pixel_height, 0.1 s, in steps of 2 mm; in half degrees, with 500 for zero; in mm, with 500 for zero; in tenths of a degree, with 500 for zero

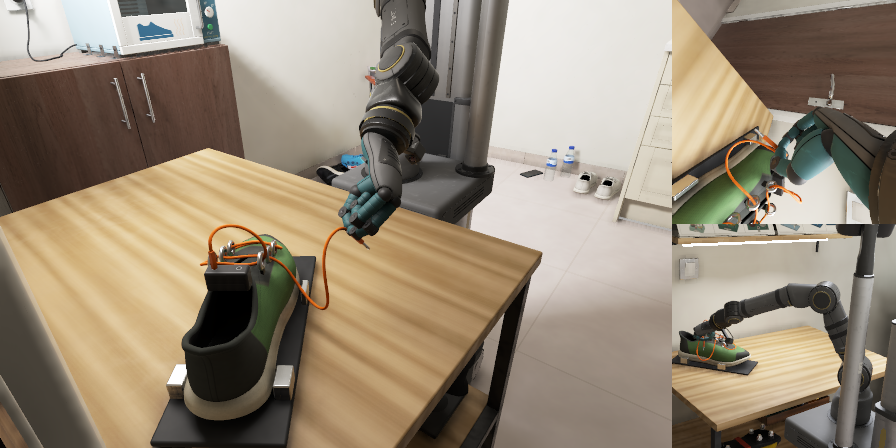R 1 249 427, -65 73 -20, 27 -2 -96, 0, tips 15 32 91, 16 43 92, 6 38 53. Base. Camera 1193, -2 48 87, 100 4 0

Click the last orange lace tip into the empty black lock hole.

R311219487493507525500t502513492i503488491m500500502 B500500500
